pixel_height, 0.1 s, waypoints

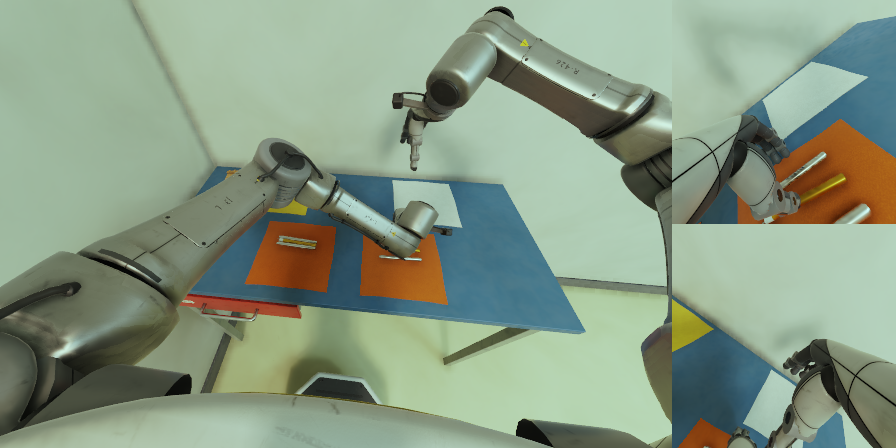R 189 328 519, 0 100 0, 10 0 99, 104, tips 9 -10 133, 25 112 135, 6 113 135, -11 113 131. L 228 618 461, 0 100 -1, -13 -1 -99, 50, tips 13 -18 134, 25 -84 136, 6 -84 136, -11 -85 131. Base. Head 6 50. Camera 793, 0 77 64, 100 0 0

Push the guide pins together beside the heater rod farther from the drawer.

R407150465500500500500 L402235175500500500519t498511500i500489500m500489500r500489500 B500500500 E500500
